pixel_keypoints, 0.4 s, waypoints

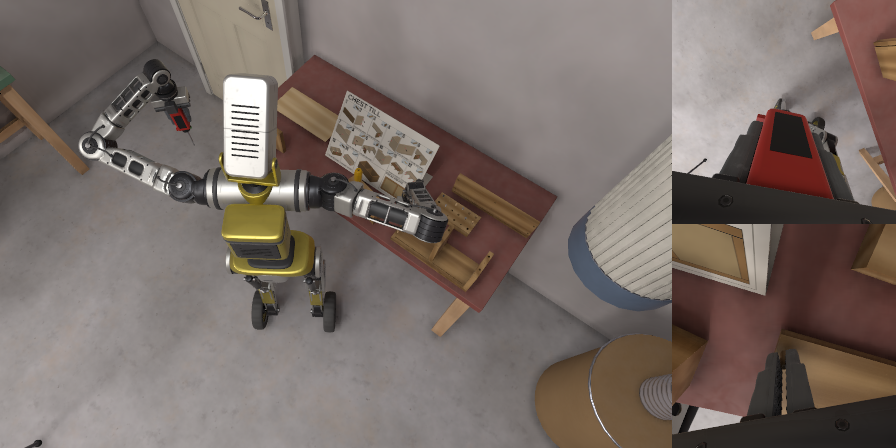R 277 -24 1709, 2 43 90, 99 13 -8, 6. L -523 -355 1497, 2 44 90, 98 -18 6, 42. Base. Camera 1580, -2 -43 -90

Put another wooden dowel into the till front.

R574467501569489501573490501 L332305499353340499338343500 B500500500
